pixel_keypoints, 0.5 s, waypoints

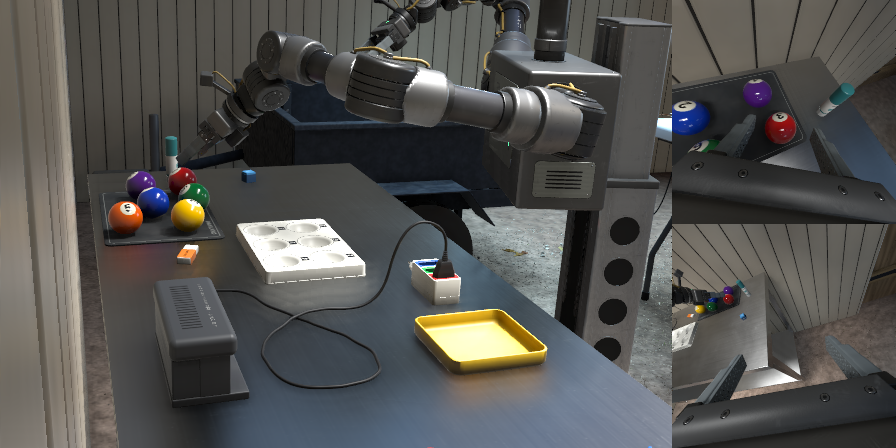R 65 -411 2041, -73 67 -16, -33 -14 93, 110. L -279 -138 1615, -72 58 39, 27 -29 92, 76. Base. Camera 470, 3 -95 -31

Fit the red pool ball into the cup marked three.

R560205500 L387377514 B500500500
